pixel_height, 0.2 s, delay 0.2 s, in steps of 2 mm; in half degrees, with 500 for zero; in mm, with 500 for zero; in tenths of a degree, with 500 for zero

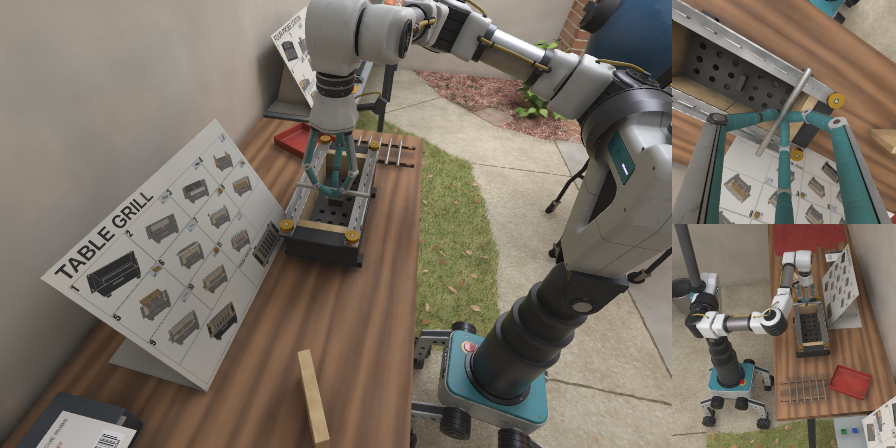R 3 425 528, 0 100 0, -23 0 -97, 5, tips 0 -15 199, 5 4 199, -5 4 200. Base. Camera 1462, 2 70 71, 100 -3 0

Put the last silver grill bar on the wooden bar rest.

R363158518500544499495t500506498i493495497m506495497 B500500500
